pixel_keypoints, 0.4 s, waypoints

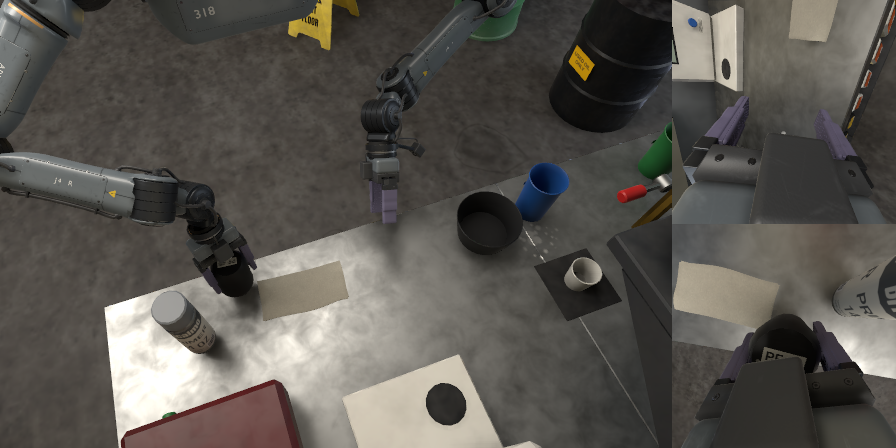R -219 108 1001, 24 72 65, -78 54 -31, 78. L 104 -26 1037, 4 96 26, -17 -25 95, 94. Base. Camera 1016, -3 -49 -87

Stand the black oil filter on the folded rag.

R441518489475557491443593496 L545400500539473500553490500 B500500500
